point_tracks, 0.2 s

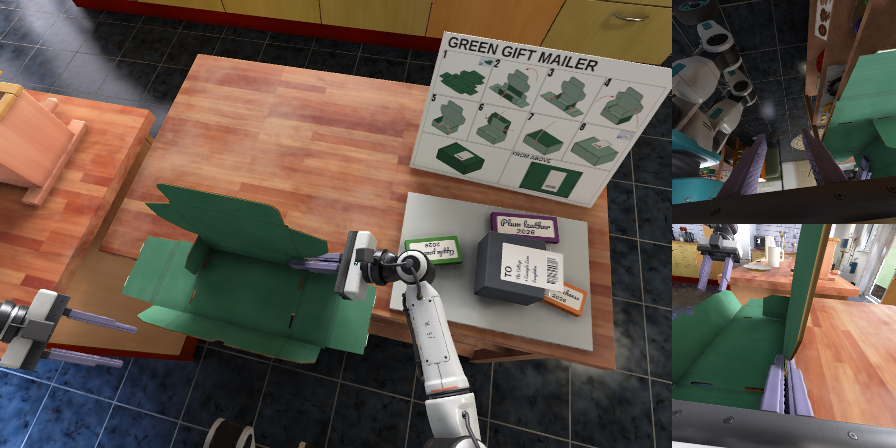R -84 79 764, -88 -1 48, 23 -88 41, 2. L -422 241 705, 74 40 54, 23 -90 36, 53. Base. Camera 1614, -5 -38 -92
0: (345.8, 263.7, 0.706)
1: (294.4, 264.9, 0.760)
2: (297.3, 255.3, 0.769)
10: (50.3, 330.2, 0.640)
11: (129.5, 326.1, 0.718)
12: (113.0, 364.3, 0.692)
base: (0.000, 0.000, 0.000)

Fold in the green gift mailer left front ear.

0: (345.7, 263.9, 0.708)
1: (294.9, 265.0, 0.763)
2: (297.5, 256.3, 0.771)
10: (63.0, 324.4, 0.653)
11: (139.9, 320.0, 0.732)
12: (123.2, 359.3, 0.704)
